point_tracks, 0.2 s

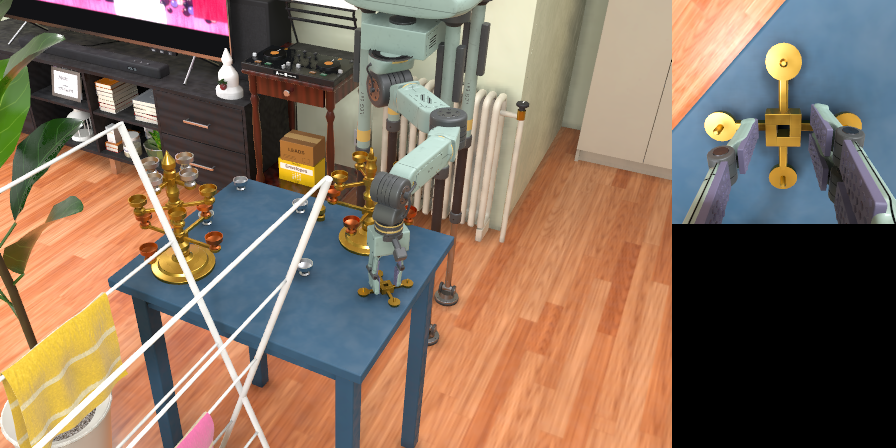R 116 132 1625, 0 83 56, -95 17 -25, 44. Base. Camera 1044, 0 -83 -56
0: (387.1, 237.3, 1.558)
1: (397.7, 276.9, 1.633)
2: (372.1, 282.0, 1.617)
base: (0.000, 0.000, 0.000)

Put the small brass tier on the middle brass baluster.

0: (387.1, 238.1, 1.559)
1: (389.7, 279.2, 1.629)
2: (380.1, 281.1, 1.623)
